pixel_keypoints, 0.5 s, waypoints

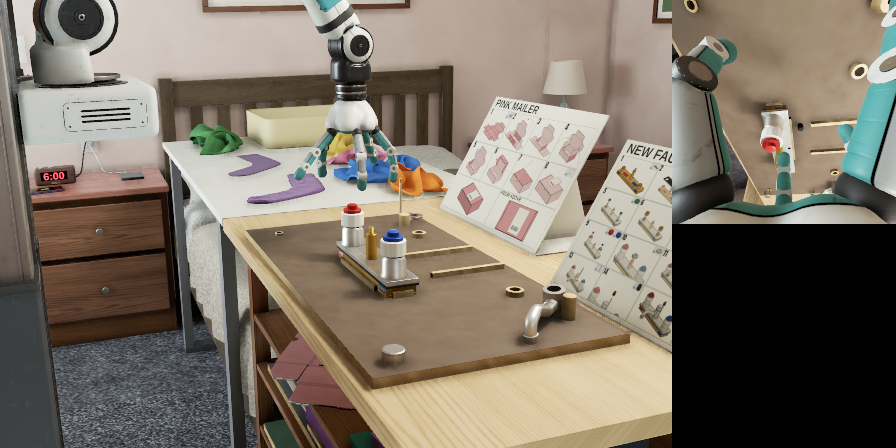R 32 -96 1520, 2 97 25, 74 16 -65, 143, tips 0 -80 147, 112 -36 129, 47 64 147, -47 64 147, -113 -36 129. Base. Camera 457, -2 -97 -26

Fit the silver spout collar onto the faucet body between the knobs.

R545359560524438553569451567t500513500i500500500m488483500r512484500l500500500 B500500500
